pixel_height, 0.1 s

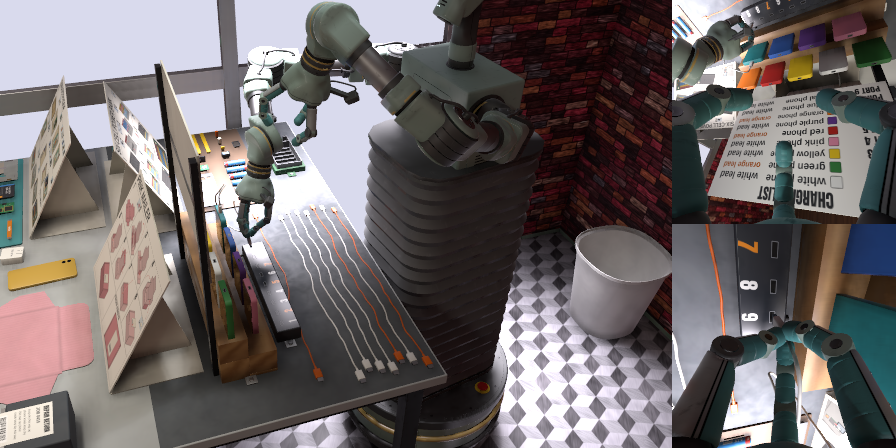R -189 1029 1378, -17 96 -24, -98 -15 10, 1, tips 0 -6 146, 10 1 148, -7 6 147. L -77 646 1205, -35 93 13, 45 29 -84, 62, tips 0 39 141, 34 -19 141, -33 -19 141. Base. Camera 1116, 2 59 81, 100 -3 0

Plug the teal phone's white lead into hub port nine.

R251232083516507522499t500506497i487498493m510492494 L287127471500500500501t500500500i500500500m501500500 B500500500
